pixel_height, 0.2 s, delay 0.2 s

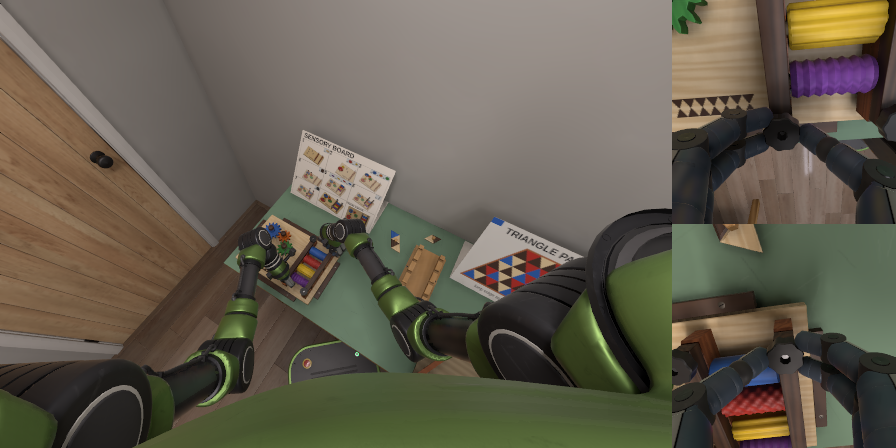R -15 942 410, 0 100 -1, 83 -1 -56, 19, tips 0 -19 145, 12 17 146, -12 17 146. L -191 943 292, 0 100 2, 75 1 -67, 20, tips 0 19 144, 12 -17 145, -12 -18 145. Base. Camera 1024, 0 88 48, 100 0 0

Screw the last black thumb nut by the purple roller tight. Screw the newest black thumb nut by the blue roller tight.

R331247099501454500505t500498500i500503500m500503500 L282276098499454500503t500502500i500499500m500499500 B500500500
